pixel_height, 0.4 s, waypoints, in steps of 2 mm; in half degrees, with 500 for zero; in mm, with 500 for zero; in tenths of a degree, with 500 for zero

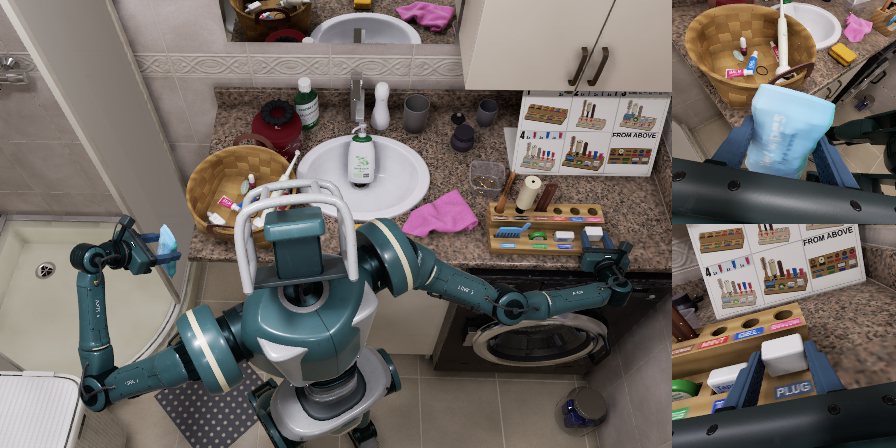R 683 1382 839, 7 30 95, 100 1 -8, 45. L -439 1240 736, 60 62 50, 64 0 -77, 61. Base. Camera 2327, -2 84 54, 100 2 0

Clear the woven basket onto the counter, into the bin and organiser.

R592237468500500500495 L167246543500500500498 B500500500
